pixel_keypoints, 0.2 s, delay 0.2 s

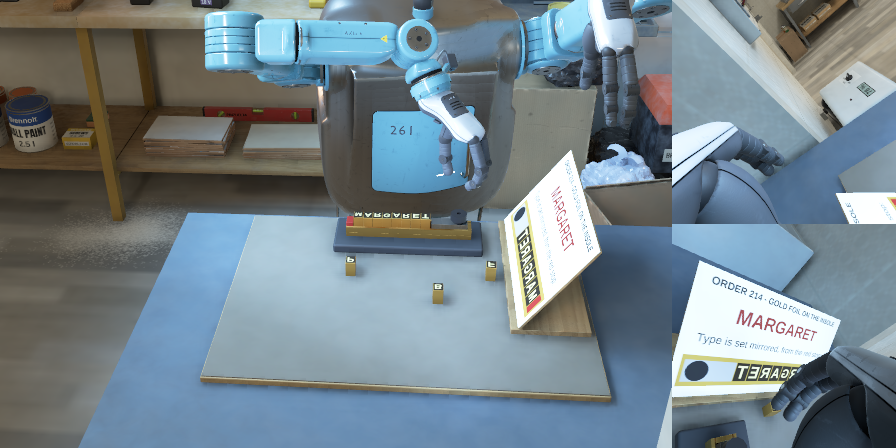R 203 -81 1376, 3 85 53, 61 40 -68, 41, tips 15 19 124, 23 75 126, 6 75 125. L 351 -166 1124, 3 85 53, -9 -53 84, 96, tips 15 12 123, 21 -106 124, 4 -106 125. Camera 816, -3 -85 -53

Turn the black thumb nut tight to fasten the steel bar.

done
